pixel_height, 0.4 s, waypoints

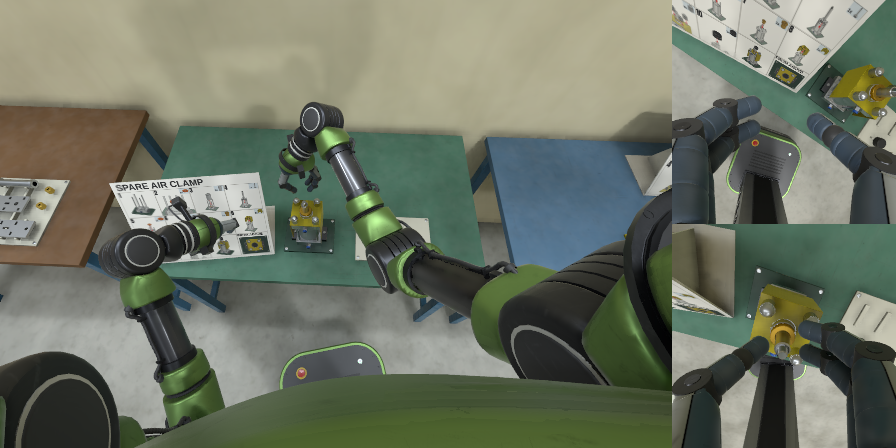R -97 736 486, 0 100 0, 94 0 35, 25, tips 0 -22 145, 12 21 147, -12 20 147. L -274 660 301, -6 92 40, 88 -14 46, 39, tips 0 29 146, 12 -27 146, -12 -28 146. Base. Camera 1001, 0 89 45, 100 0 0

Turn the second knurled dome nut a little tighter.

R295191236500440500499t500499500i500500500m500500500 L217235341500500500501t500500500i500500500m500499500 B500500500
